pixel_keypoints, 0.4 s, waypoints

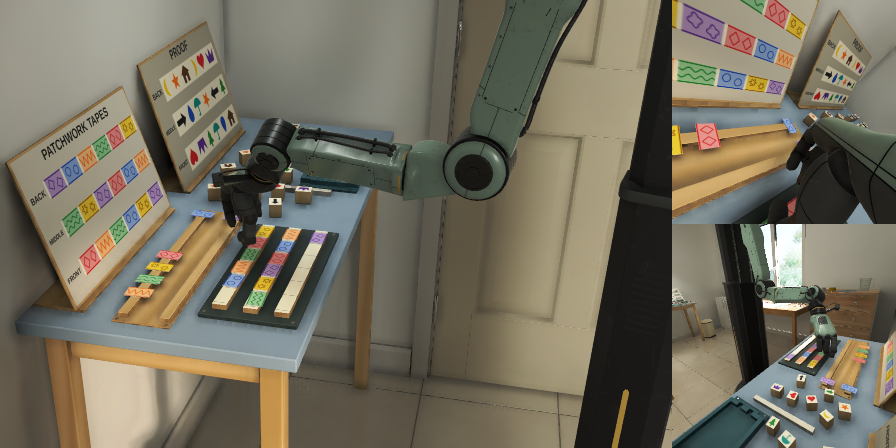R -185 20 1625, -7 89 46, -41 -44 80, 26, tips 22 25 129, 22 88 130, 8 52 90, -13 48 79. Base. Camera 1565, 3 -90 -43

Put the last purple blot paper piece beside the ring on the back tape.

R400408543408497545391487536t499500501i500500500m500500500r500500500 B500500500
